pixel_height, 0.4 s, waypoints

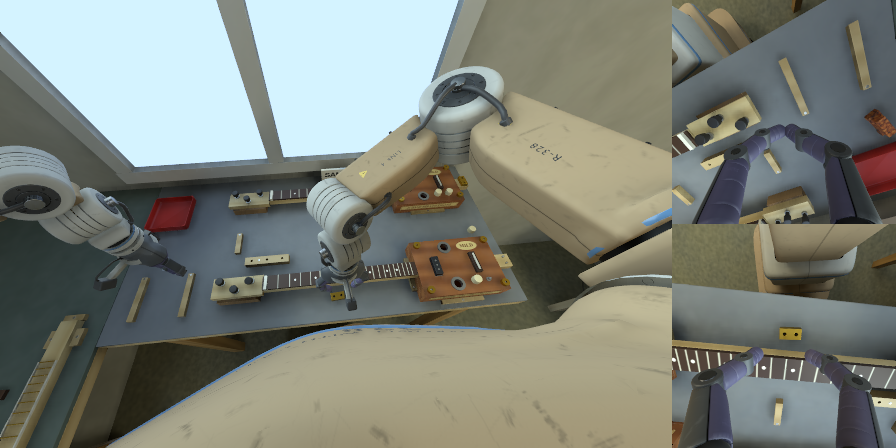R 16 560 173, 1 100 0, -99 1 -16, 48, tips 0 -33 146, 0 32 146. L -385 519 195, 0 100 0, -96 0 29, 0, tips 0 8 145, 0 -5 146. Base. Head -14 57. Camera 645, 0 84 54, 100 0 0

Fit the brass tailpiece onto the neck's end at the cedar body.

R336290053501499501501t500500500i500500500 L175270126t500498499i500504499 B500500500 E500500
